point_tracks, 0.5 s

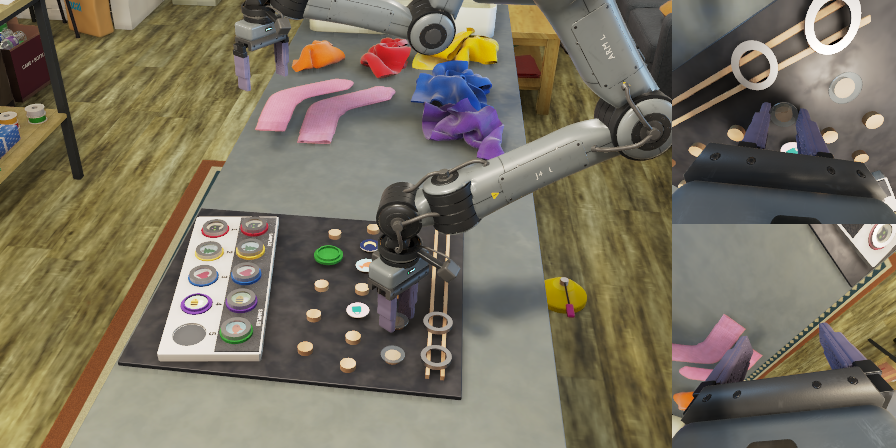R -151 -308 1580, 1 83 56, -69 41 -60, 94. L 102 153 1261, 1 83 56, -71 40 -58, 37. Base. Camera 859, -1 -83 -56
0: (258.7, 19.1, 1.513)
1: (282.4, 67.6, 1.614)
2: (241.7, 83.6, 1.546)
10: (398.5, 256.8, 1.195)
11: (384.4, 323.0, 1.245)
12: (407.3, 306.9, 1.278)
base: (0.000, 0.000, 0.000)

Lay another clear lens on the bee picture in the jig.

0: (258.7, 19.0, 1.513)
1: (282.3, 67.6, 1.614)
2: (241.6, 83.6, 1.546)
10: (397.2, 249.8, 1.188)
11: (383.8, 316.3, 1.239)
12: (405.8, 301.0, 1.270)
